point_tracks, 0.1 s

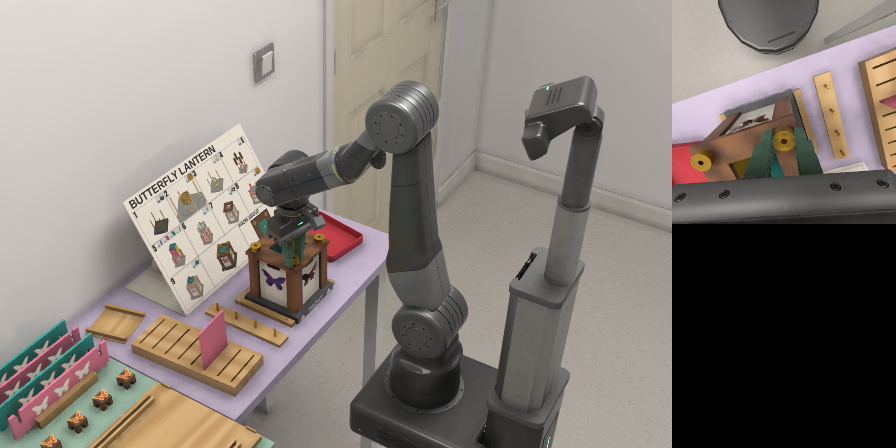R -93 73 1944, -1 81 59, -71 41 -57, 22. Base. Camera 1378, 1 -81 -59
0: (291.6, 212.0, 1.873)
1: (299.8, 252.3, 1.956)
2: (285.6, 260.6, 1.932)
base: (0.000, 0.000, 0.000)

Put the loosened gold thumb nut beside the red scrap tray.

0: (291.8, 210.8, 1.871)
1: (296.2, 253.4, 1.947)
2: (289.5, 257.3, 1.936)
